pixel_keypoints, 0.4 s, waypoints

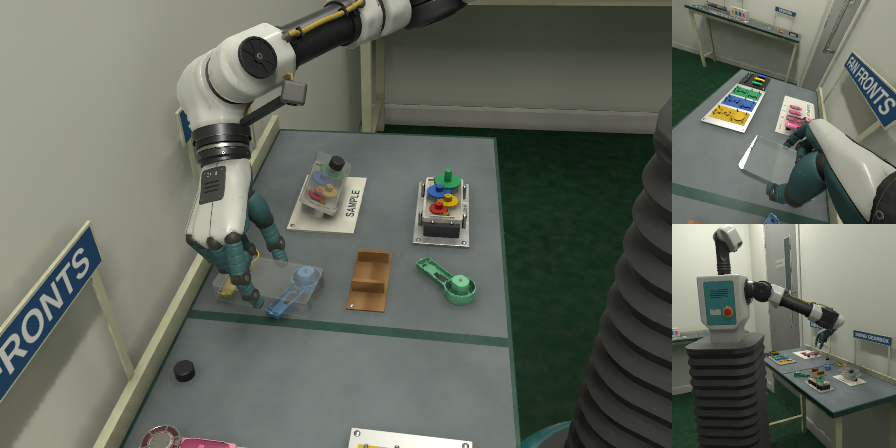R -78 60 701, 39 80 45, -30 58 -76, 36, tips 15 12 124, 15 81 125, 6 45 63, -11 43 56, -22 42 51. Base. Camera 585, -5 -80 -60

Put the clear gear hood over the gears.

R381448501437561493424595509t501515498i501485498m500500500r500500500l500500500 B501502495
